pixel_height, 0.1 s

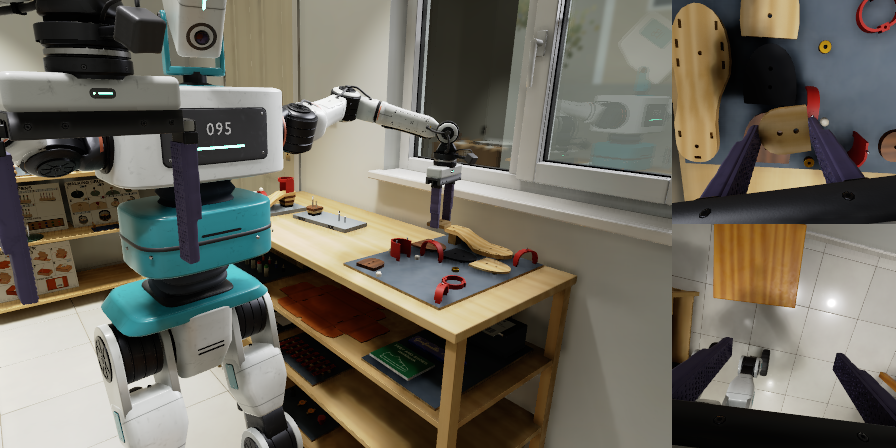R -198 154 385, 0 100 0, -74 0 -67, 128. L 313 358 1278, 0 100 0, -65 0 -76, 59. Base. Camera 472, 0 28 96, 100 -1 0

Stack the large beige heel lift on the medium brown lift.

L441218117500463500490 B500500500
